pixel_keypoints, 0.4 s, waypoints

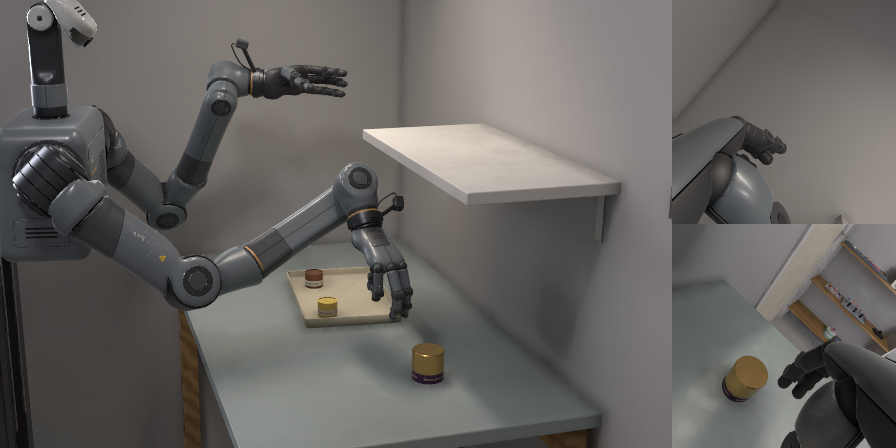R 93 141 1769, 0 96 28, 41 26 -88, 72, tips 16 2 123, 28 90 125, 6 91 125, -13 40 67. L -23 -302 2104, 82 27 -51, -57 27 -78, 96, tips 17 13 122, 29 -106 124, 6 -107 125, -18 -107 121. Camera 754, 0 -96 -28

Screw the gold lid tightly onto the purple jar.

done
